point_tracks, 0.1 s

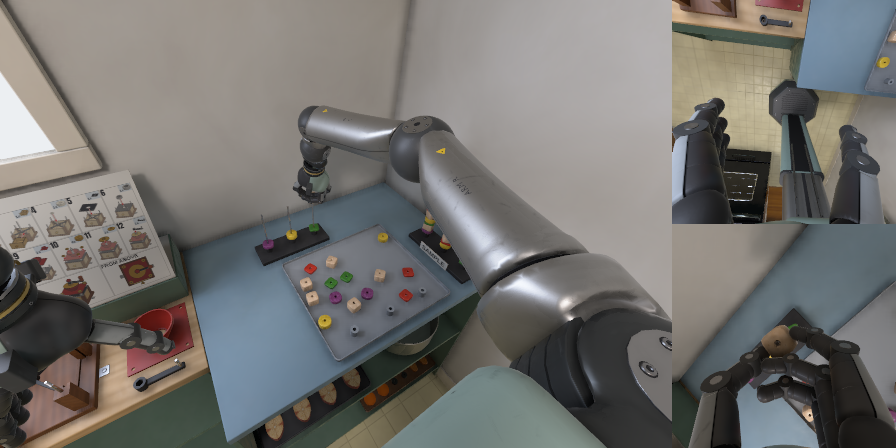R -75 -83 903, -11 46 88, 97 24 -1, 0, tips 0 -26 146, 23 15 147, 0 -15 123, -23 -20 110. L -290 184 339, 0 75 67, 85 -35 39, 126, tips 0 76 145, 23 -74 147, 0 -74 147, -23 -74 147. Base. Head -32 42. Camera 728, 0 -74 -67
0: (312.7, 173.9, 0.797)
1: (308.3, 196.2, 0.903)
2: (314.4, 197.7, 0.903)
3: (0.000, -0.026, 0.146)
4: (0.023, 0.015, 0.147)
5: (0.000, -0.015, 0.123)
6: (-0.023, -0.020, 0.110)
10: (18.5, 326.3, 0.259)
11: (159.9, 344.8, 0.367)
12: (14.1, 414.2, 0.310)
13: (0.000, 0.076, 0.145)
14: (0.023, -0.074, 0.147)
15: (0.000, -0.074, 0.147)
16: (-0.023, -0.074, 0.147)
base: (0.000, 0.000, 0.000)
head: (-0.554, 0.728)

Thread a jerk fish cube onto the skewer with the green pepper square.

0: (313.3, 181.8, 0.815)
1: (308.9, 202.7, 0.921)
2: (314.9, 204.2, 0.920)
3: (0.000, -0.024, 0.145)
4: (0.023, 0.012, 0.146)
10: (18.6, 326.5, 0.258)
11: (160.0, 345.0, 0.367)
12: (14.2, 414.4, 0.310)
